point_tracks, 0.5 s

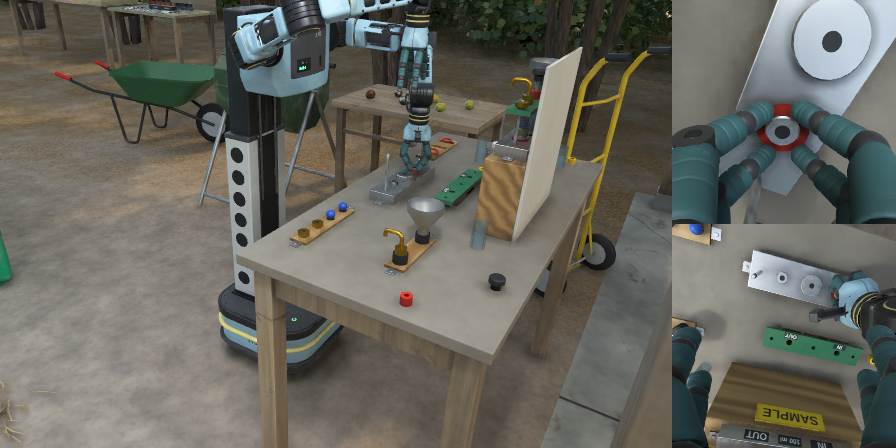R 204 -388 1433, -2 89 46, 31 -43 85, 112, tips 19 -66 131, 19 66 131, -19 66 131, -19 -66 131. L 245 -186 1676, -3 89 45, -99 -9 11, 11, tips 20 12 132, 19 -15 132, -19 -14 132, -19 13 132. Base. Camera 1481, 3 -89 -46
0: (415.5, 30.8, 1.378)
1: (406.4, 83.1, 1.377)
2: (415.8, 73.3, 1.489)
3: (0.019, -0.066, 0.131)
4: (0.019, 0.066, 0.131)
5: (-0.019, 0.066, 0.131)
6: (-0.019, -0.066, 0.131)
10: (417.0, 126.1, 1.621)
11: (408.4, 163.1, 1.677)
12: (418.4, 163.8, 1.674)
13: (0.020, 0.012, 0.132)
14: (0.019, -0.015, 0.132)
15: (-0.019, -0.014, 0.132)
16: (-0.019, 0.013, 0.132)
base: (0.000, 0.000, 0.000)

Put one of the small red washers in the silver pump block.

0: (415.4, 30.7, 1.378)
1: (406.3, 83.1, 1.377)
2: (415.7, 73.3, 1.489)
10: (416.9, 127.2, 1.623)
11: (410.1, 164.2, 1.679)
12: (416.5, 164.7, 1.676)
13: (0.019, 0.014, 0.131)
14: (0.019, -0.013, 0.130)
15: (-0.019, -0.014, 0.130)
16: (-0.019, 0.013, 0.130)
